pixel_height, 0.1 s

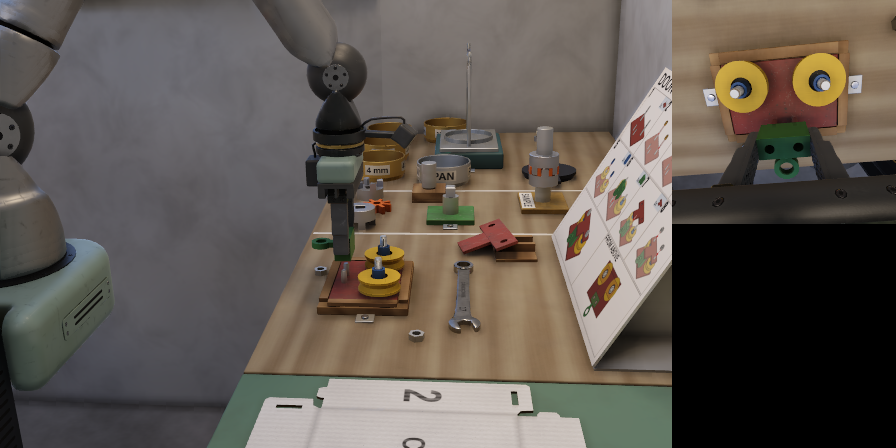R -5 383 1062, 0 100 0, -14 0 -99, 47. Camera 459, -1 32 95, 100 4 0

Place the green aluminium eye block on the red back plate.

R344250057500500500490
